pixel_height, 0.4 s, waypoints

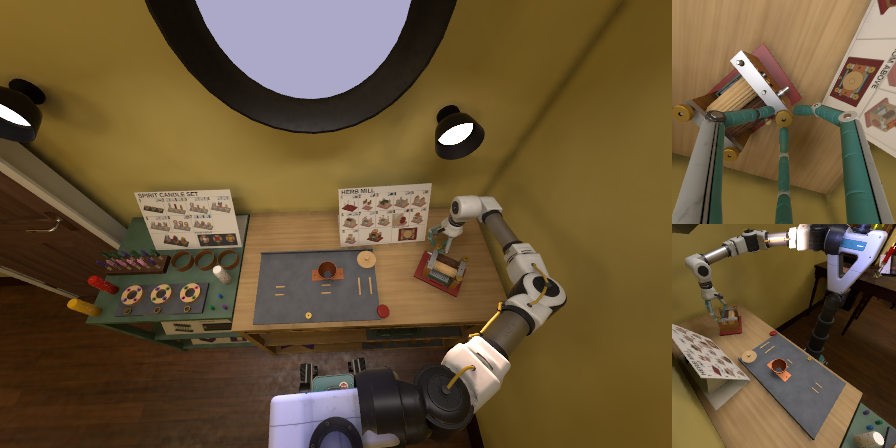R 446 1051 560, 0 100 0, 11 0 99, 34, tips 0 -23 199, 21 12 199, -20 11 199. Base. Camera 1183, 0 84 54, 100 1 0

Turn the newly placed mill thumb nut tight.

R438245133500517500490t500506500i496498500m506497500 B500500500
